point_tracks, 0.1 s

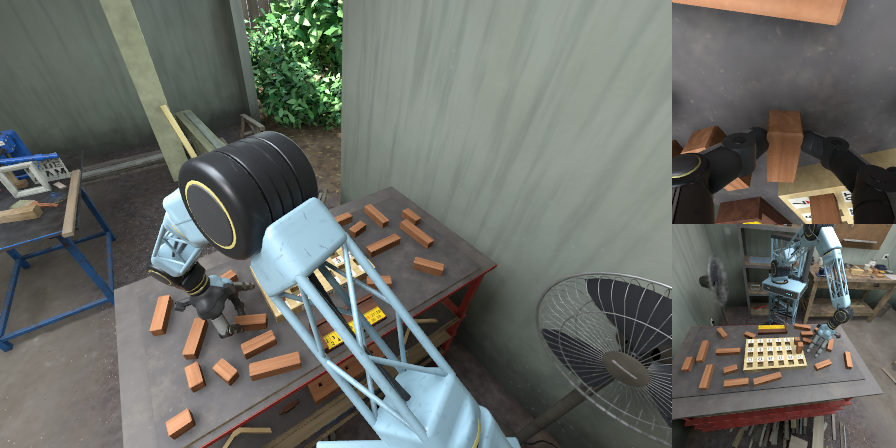R -281 278 864, 34 68 65, -12 -65 75, 25, tips 0 -25 175, 30 113 165, 0 23 177, -30 111 168. Base. Camera 822, 0 -76 -65
0: (212.8, 297.5, 0.787)
1: (236.9, 326.1, 0.848)
2: (238.8, 312.3, 0.881)
3: (0.000, -0.025, 0.175)
4: (0.030, 0.113, 0.165)
5: (0.000, 0.023, 0.177)
6: (-0.030, 0.111, 0.168)
base: (0.000, 0.000, 0.000)

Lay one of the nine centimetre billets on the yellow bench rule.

0: (212.0, 294.9, 0.779)
1: (236.6, 321.6, 0.846)
2: (237.9, 312.3, 0.868)
3: (0.000, 0.004, 0.161)
4: (0.030, 0.105, 0.170)
5: (0.000, -0.020, 0.154)
6: (-0.030, 0.109, 0.169)
